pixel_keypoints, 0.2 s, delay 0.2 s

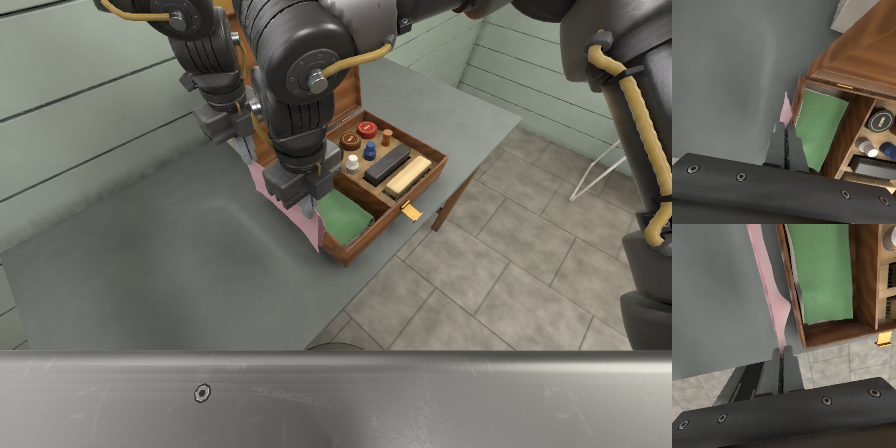R -46 -26 454, 0 54 84, 71 -59 38, 3. L -181 -140 526, 0 54 84, 71 -60 38, 2. Base. Head 0 57. Camera 583, 0 -54 -84

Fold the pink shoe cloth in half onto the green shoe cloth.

R472395514475476513481468509 L398313511420391506414397511 B500500500
